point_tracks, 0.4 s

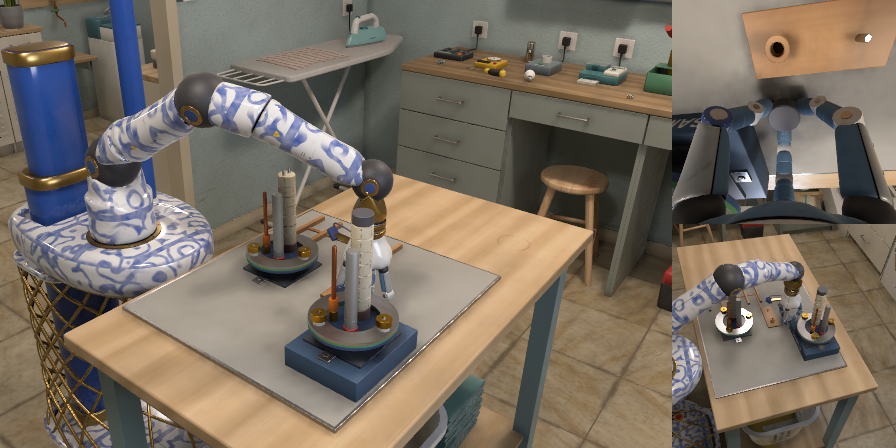R 56 149 1235, -3 90 44, 96 -10 26, 30, tips 0 -23 146, 20 11 146, -20 12 146. Base. Camera 1538, 1 -90 -45
0: (367.4, 245.8, 1.182)
1: (351.9, 302.7, 1.229)
2: (376.6, 299.3, 1.242)
3: (0.000, -0.023, 0.146)
4: (0.020, 0.011, 0.146)
5: (-0.020, 0.012, 0.146)
base: (0.000, 0.000, 0.000)

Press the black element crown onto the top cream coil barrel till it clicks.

0: (364.6, 226.5, 1.171)
1: (352.8, 284.2, 1.220)
2: (370.2, 281.8, 1.229)
3: (0.000, -0.007, 0.139)
4: (0.000, 0.000, 0.135)
5: (0.000, 0.000, 0.134)
